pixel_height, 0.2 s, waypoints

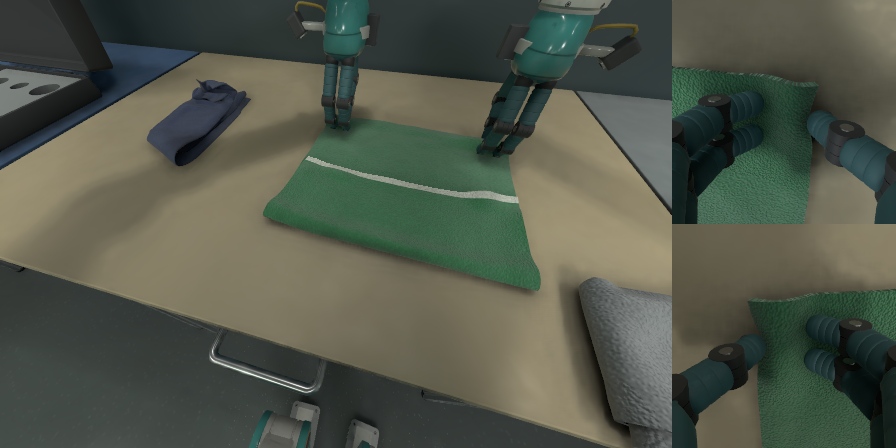R 242 204 313, -2 100 -6, -30 -7 -95, 24, tips 0 -20 146, 12 21 146, -12 20 146. L 13 205 385, -2 100 -6, 29 6 96, 27, tips 0 23 145, 12 -20 146, -12 -20 146. Base. Head 15 54. Camera 373, 0 81 59, 100 0 0

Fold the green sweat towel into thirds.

R490139168500500500492t500505500i500496501m500496501 L340119163499500501492t500496500i500503500m500505500 B500500500 E500500
